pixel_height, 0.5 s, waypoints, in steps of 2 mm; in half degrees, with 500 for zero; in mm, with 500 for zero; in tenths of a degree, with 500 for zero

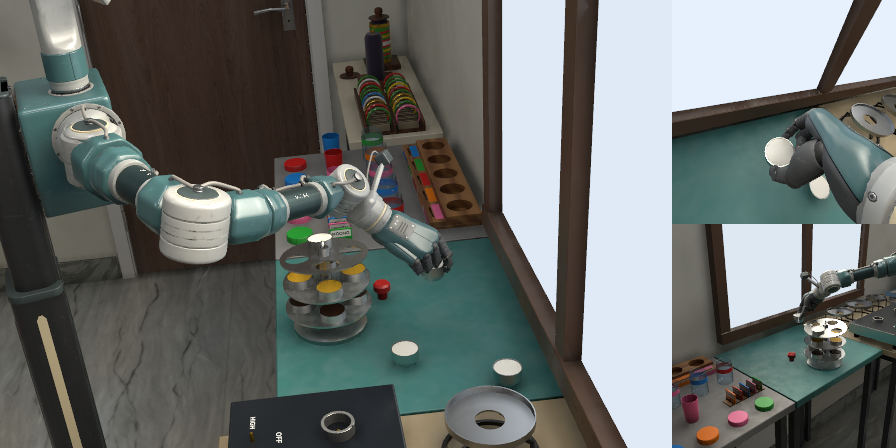R 102 797 1377, 28 88 38, 81 0 -59, 28, tips 14 17 124, 15 75 125, 7 44 63, -10 41 57, -22 41 52. Base. Camera 1745, -4 46 89, 100 9 0

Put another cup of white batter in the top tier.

R365233509500425501485t501512499i501488498m500500500r499502498l500501499 B500500500
